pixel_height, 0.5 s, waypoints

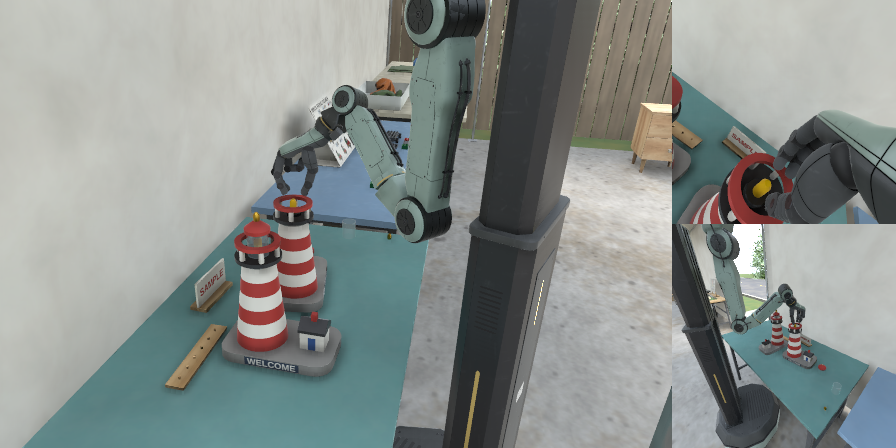R -100 489 1271, -6 100 -2, -98 -5 19, 31, tips 20 30 149, 31 80 150, 8 80 150, -13 49 78. Base. Camera 810, 1 42 91, 100 -1 0

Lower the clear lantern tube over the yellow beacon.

R311180302500516498533t500483500i500517500m500516500r500500502
